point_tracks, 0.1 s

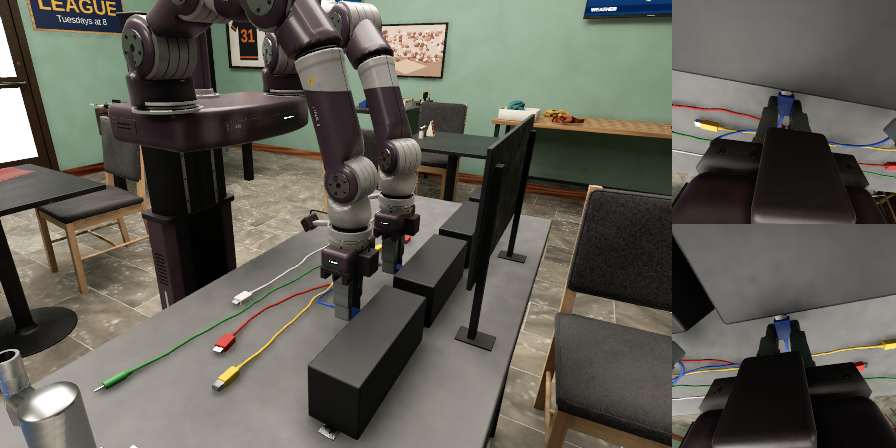R 20 141 688, -1 93 38, -52 32 -79, 20. L 115 83 836, -1 93 38, -51 32 -80, 20. Base. Camera 439, 1 -93 -38
0: (348.4, 242.1, 0.643)
1: (352.3, 301.0, 0.704)
2: (340.6, 312.4, 0.672)
10: (394.8, 208.5, 0.791)
11: (387.1, 267.3, 0.820)
12: (395.0, 259.6, 0.852)
base: (0.000, 0.000, 0.000)

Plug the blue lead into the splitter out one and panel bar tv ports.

0: (351.2, 243.0, 0.640)
1: (352.1, 304.7, 0.694)
2: (346.3, 310.4, 0.678)
10: (397.4, 208.5, 0.791)
11: (391.7, 265.5, 0.827)
12: (395.6, 261.6, 0.843)
